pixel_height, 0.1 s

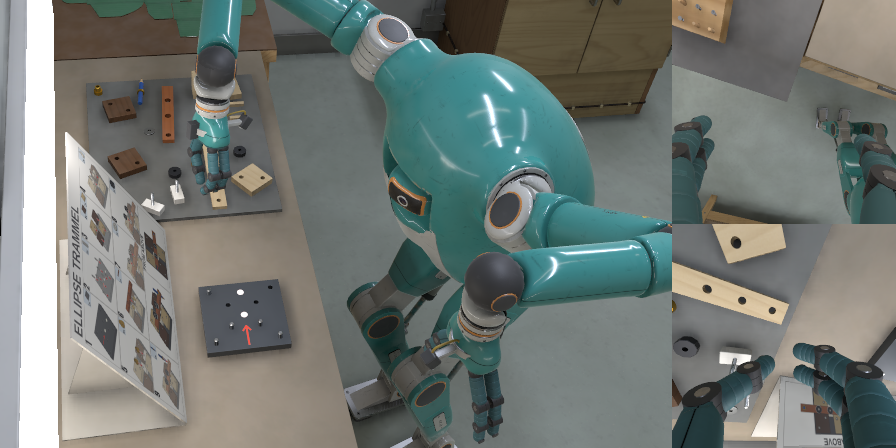R -128 1254 1257, -6 97 -24, 59 -15 -80, 16, tips 0 -17 146, 12 16 147, -12 16 147. L 274 1101 729, 0 100 0, -46 0 89, 126, tips 0 75 145, 12 -74 147, -12 -74 147. Base. Camera 1339, 7 73 68, 100 -9 0

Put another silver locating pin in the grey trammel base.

R204160088500500501499t500499500i500501500m500500500 L457387238500500500500 B500500500
